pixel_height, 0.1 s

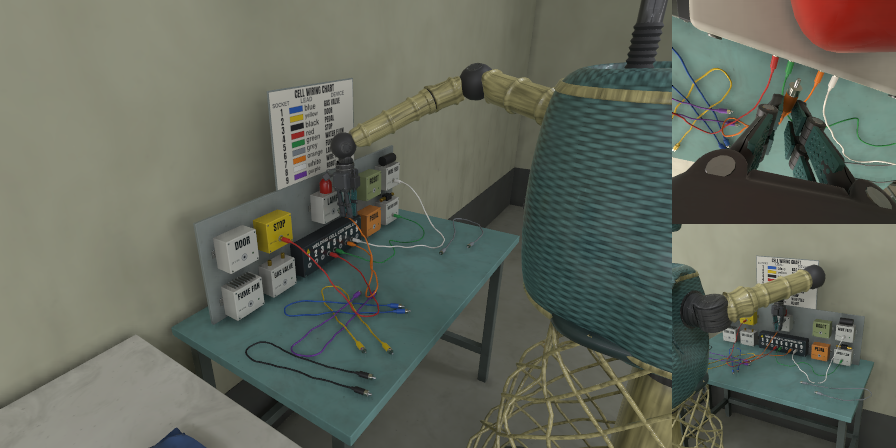R 24 559 1396, 5 100 -4, 60 0 80, 14. Base. Camera 775, -1 40 92, 100 3 0

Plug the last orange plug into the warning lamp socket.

R348210216500500501486 B500500500
